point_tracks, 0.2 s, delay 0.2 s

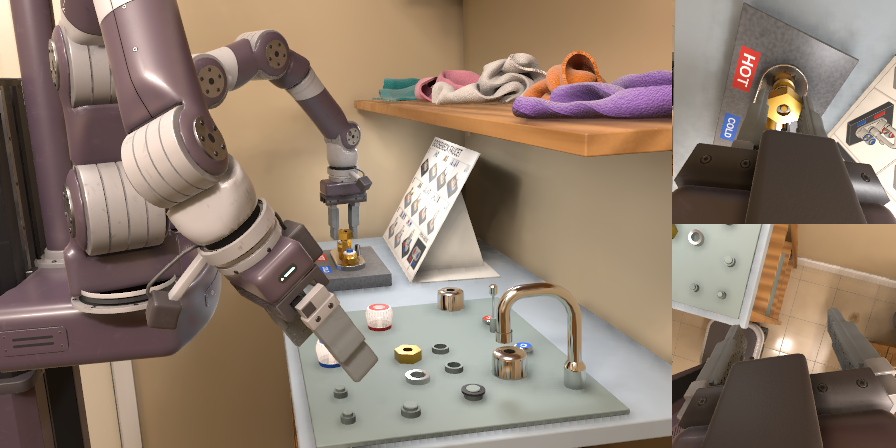R -8 110 616, 52 73 45, 53 14 -84, 94. L 18 19 1514, 2 96 29, 94 -11 32, 35. Base. Camera 423, -6 -98 -21
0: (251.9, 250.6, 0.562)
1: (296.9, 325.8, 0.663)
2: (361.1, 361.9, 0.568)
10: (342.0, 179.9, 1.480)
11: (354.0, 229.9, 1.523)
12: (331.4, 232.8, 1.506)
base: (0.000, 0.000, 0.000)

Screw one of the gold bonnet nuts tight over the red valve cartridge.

0: (251.8, 250.7, 0.561)
1: (296.8, 325.7, 0.663)
2: (361.0, 362.0, 0.568)
10: (342.5, 184.2, 1.478)
11: (352.0, 234.0, 1.522)
12: (334.2, 236.4, 1.508)
